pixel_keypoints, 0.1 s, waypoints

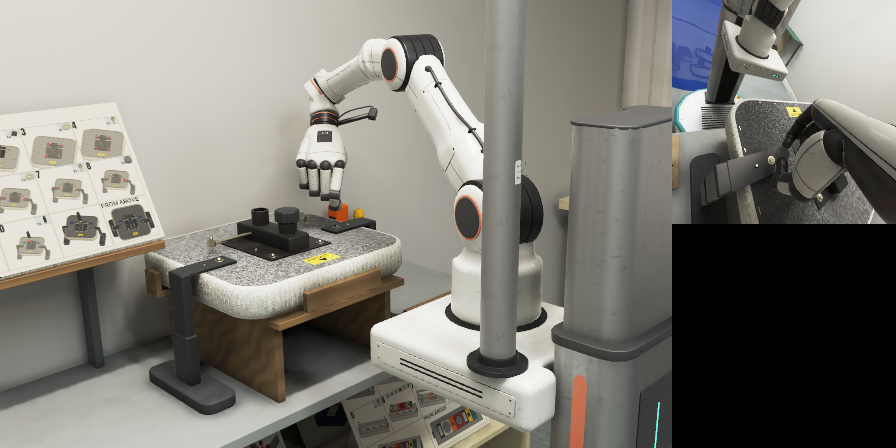R -3 -31 1773, 3 97 23, -4 23 -97, 8, tips 24 44 154, 25 85 156, 9 64 90, -14 60 80, -31 59 73. Base. Camera 748, -3 -96 -27

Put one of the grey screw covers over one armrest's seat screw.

R496403501498480499497483503t503524489i505479488m500500501r500501501l501499501 B500500500
